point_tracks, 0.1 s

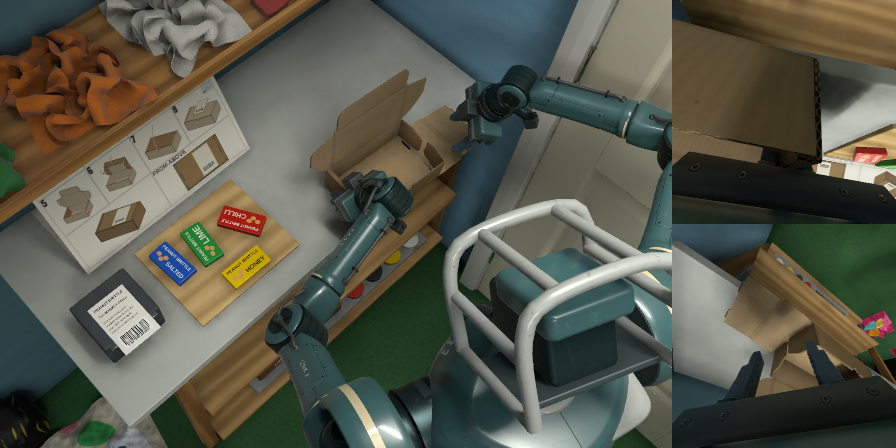R 245 -185 1532, -37 28 89, 1 96 -29, 58. L 8 -62 1542, -44 -8 89, -76 56 -33, 9. Base. Camera 1360, 3 -47 -88
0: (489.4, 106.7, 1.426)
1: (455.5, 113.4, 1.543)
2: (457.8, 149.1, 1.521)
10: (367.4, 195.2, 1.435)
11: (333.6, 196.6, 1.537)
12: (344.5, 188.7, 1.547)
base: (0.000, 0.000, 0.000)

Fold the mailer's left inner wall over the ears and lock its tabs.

0: (493.9, 123.4, 1.425)
1: (462.9, 122.3, 1.544)
2: (452.7, 156.1, 1.521)
10: (346.7, 194.1, 1.433)
11: (317.5, 192.7, 1.539)
12: (327.5, 186.6, 1.546)
